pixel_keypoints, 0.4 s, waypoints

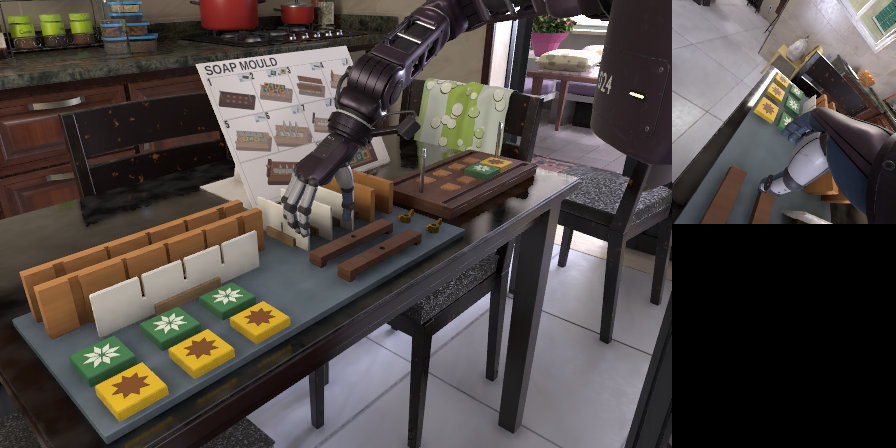R -15 -4 728, 1 91 42, -80 26 -55, 61, tips 13 2 105, 17 76 106, 3 77 105, -11 77 102, -23 77 91. Base. Camera 1166, -1 -91 -42

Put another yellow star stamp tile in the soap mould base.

R415460360448576384394617356t500500500i500500500m500501500r500500500l500501500 B500500500
